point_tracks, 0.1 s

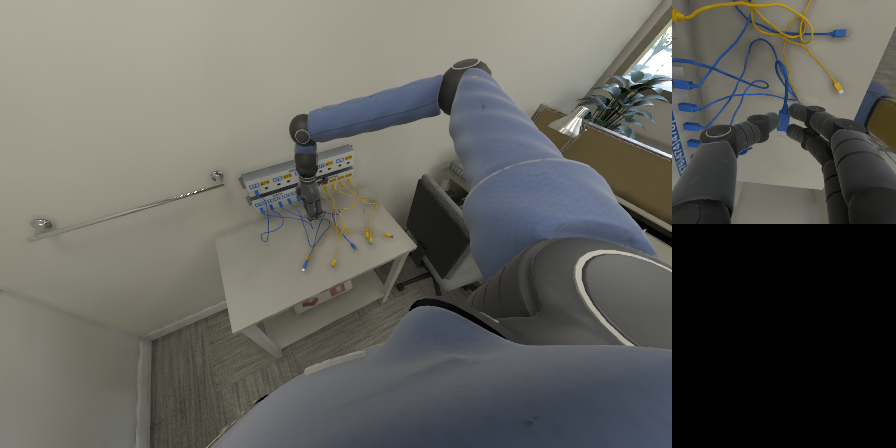R -107 -47 942, -3 64 77, 52 67 -53, 9, tips 0 -17 176, 15 15 178, -15 14 177. Base. Head -27 51. Camera 919, 0 -63 -78
0: (307.9, 190.3, 0.849)
1: (308.0, 209.6, 0.949)
2: (311.2, 214.0, 0.934)
3: (0.000, -0.017, 0.176)
4: (0.015, 0.015, 0.178)
5: (-0.015, 0.014, 0.177)
base: (0.000, 0.000, 0.000)
head: (-0.470, 0.890)

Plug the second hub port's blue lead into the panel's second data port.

0: (301.5, 183.8, 0.845)
1: (303.5, 204.1, 0.944)
2: (304.1, 207.5, 0.932)
3: (0.000, -0.001, 0.169)
4: (0.015, 0.001, 0.172)
5: (-0.015, 0.003, 0.173)
